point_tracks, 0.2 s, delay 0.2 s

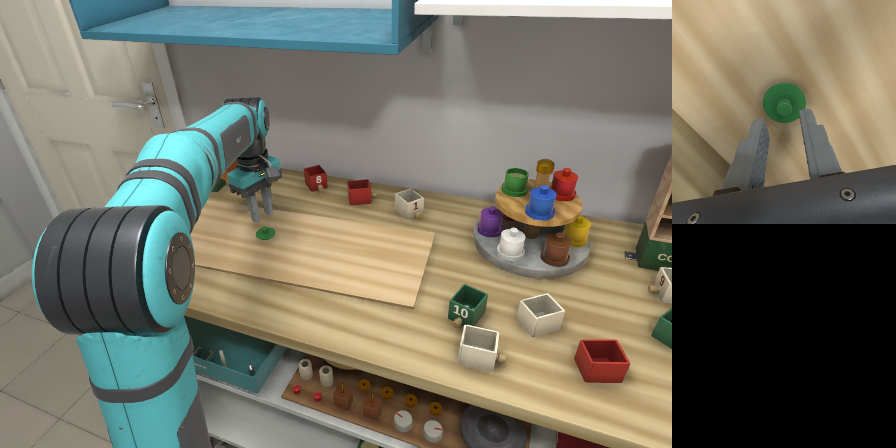R -168 -25 1062, 6 82 56, -65 46 -61, 28. Camera 641, -6 -82 -57
0: (252.5, 164.7, 0.995)
1: (268.8, 207.3, 1.077)
2: (253.1, 216.8, 1.048)

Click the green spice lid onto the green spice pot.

0: (253.3, 170.0, 1.001)
1: (269.5, 211.9, 1.083)
2: (253.9, 221.5, 1.054)
